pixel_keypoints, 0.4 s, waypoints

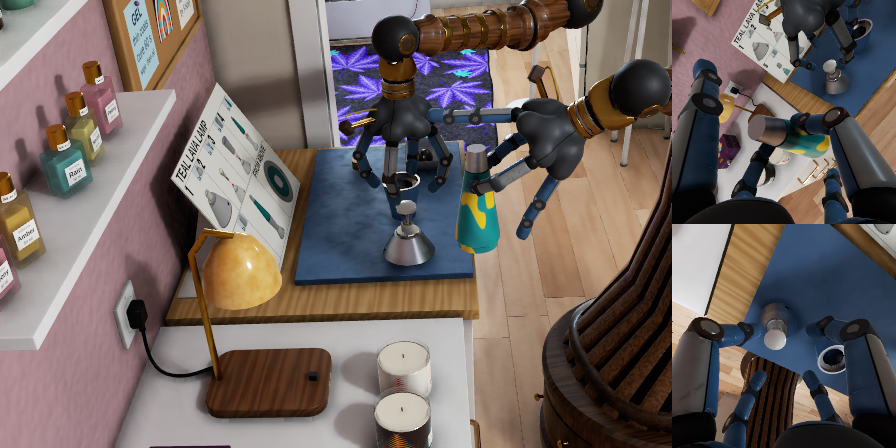R 128 -81 1687, 9 85 52, 32 -52 79, 94, tips 0 -57 178, 56 -1 179, 1 56 179, -55 1 179. L 230 -78 1426, -72 40 57, 33 -53 79, 37, tips 0 26 178, 123 0 175, 0 -30 178, -123 0 175. Base. Camera 993, -10 -84 -53

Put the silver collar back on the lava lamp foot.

R559315560568418555557377561t500495500i506501500m500506500r493500500 L705374500644415496639433504t499477487i506500495m502534479r494500495 B500500500
